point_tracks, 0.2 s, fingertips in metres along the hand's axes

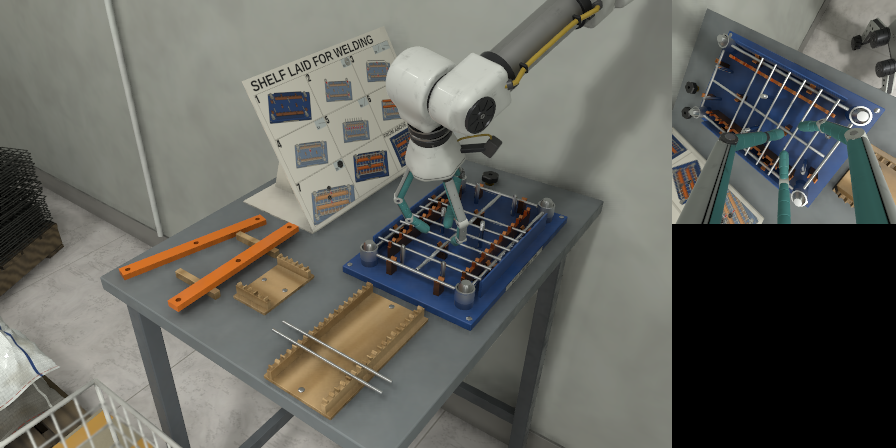R 178 3 1003, 23 63 74, -59 69 -41, 33, tips 0 -7 199, 27 16 199, -27 16 200. Base. Camera 640, -3 -84 -55
0: (436.4, 174.2, 0.914)
1: (452.4, 213.7, 1.014)
2: (435.5, 236.4, 0.992)
3 thumb: (0.000, -0.007, 0.199)
4 index: (0.027, 0.016, 0.199)
5 middle: (-0.027, 0.016, 0.200)
base: (0.000, 0.000, 0.000)

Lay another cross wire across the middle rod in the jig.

0: (411.8, 184.1, 0.869)
1: (427.9, 230.1, 0.966)
2: (409.4, 252.4, 0.940)
5 middle: (-0.027, 0.016, 0.199)
